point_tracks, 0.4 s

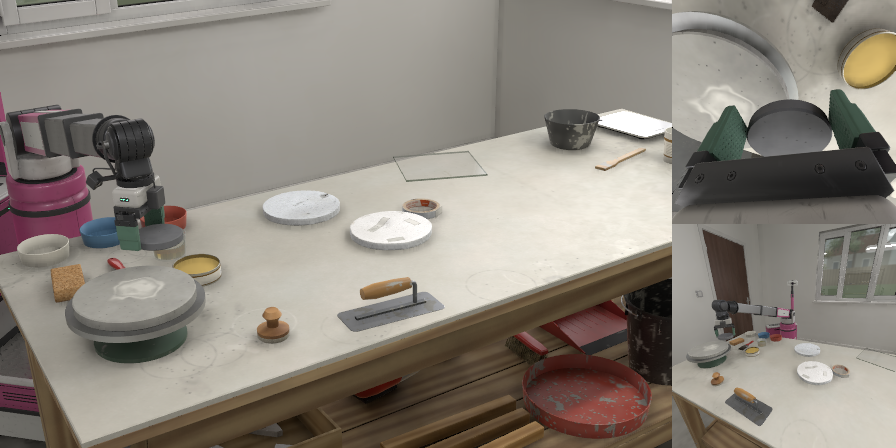R -366 17 1665, 4 92 39, 27 -39 88, 90. Camera 822, -4 -92 -39
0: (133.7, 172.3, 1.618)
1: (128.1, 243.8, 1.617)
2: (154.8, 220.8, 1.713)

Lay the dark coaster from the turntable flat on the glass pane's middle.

0: (176.0, 155.2, 1.690)
1: (172.1, 222.5, 1.694)
2: (193.2, 203.3, 1.781)
